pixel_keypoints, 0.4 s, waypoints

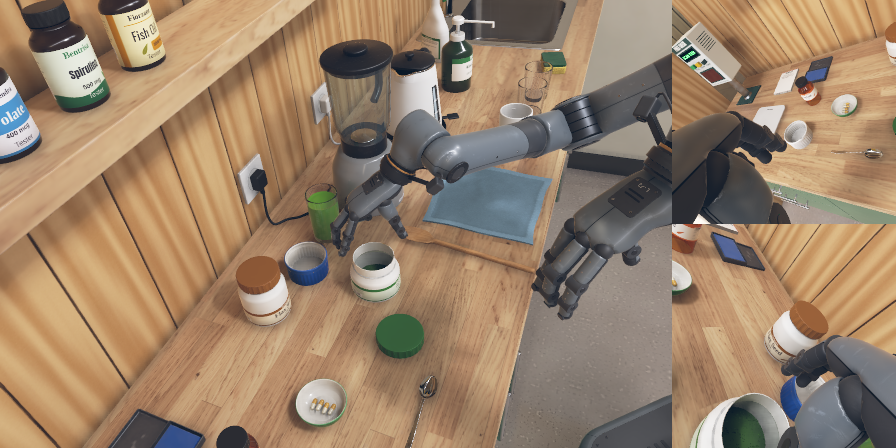R 67 29 1011, 12 75 65, -98 21 -6, 96, tips 17 -13 122, 29 106 123, 6 107 125, -13 40 66. L 298 57 630, 12 75 65, 93 -31 19, 96, tips 17 13 122, 29 -106 123, 6 -107 125, -18 -107 121. Camera 1721, -11 -75 -65

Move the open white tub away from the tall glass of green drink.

R532478531t500500500i500500500m500500500r500500500 L773450500
